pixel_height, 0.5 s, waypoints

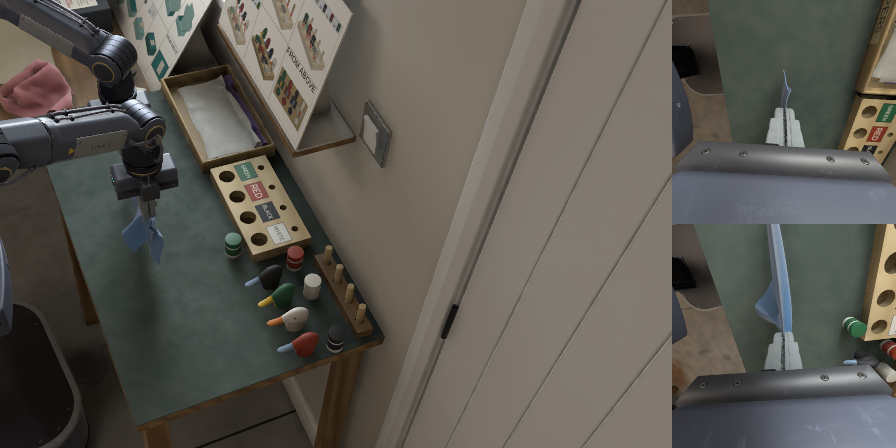R -224 1218 1018, 0 100 1, 92 0 39, 2. L -293 1217 1177, 1 100 0, 92 0 40, 2. Base. Camera 1362, 8 76 64, 99 -11 0

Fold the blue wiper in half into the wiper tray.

R144172152499497499499 L119114153501497500498 B500500500
